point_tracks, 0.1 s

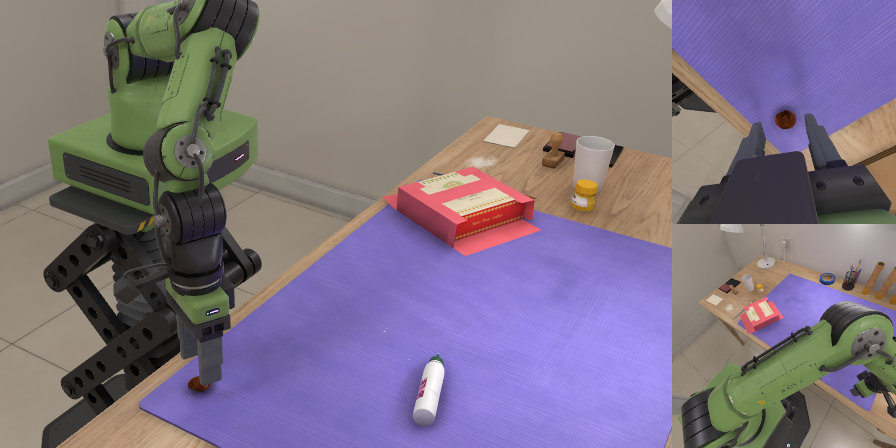R -179 182 1124, -3 88 48, 52 42 -74, 53. Camera 750, 3 -88 -48
0: (196.2, 283.6, 1.067)
1: (189.6, 345.2, 1.151)
2: (212.0, 374.9, 1.097)

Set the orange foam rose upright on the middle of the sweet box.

0: (195.6, 286.6, 1.069)
1: (189.0, 348.0, 1.153)
2: (211.3, 377.8, 1.099)
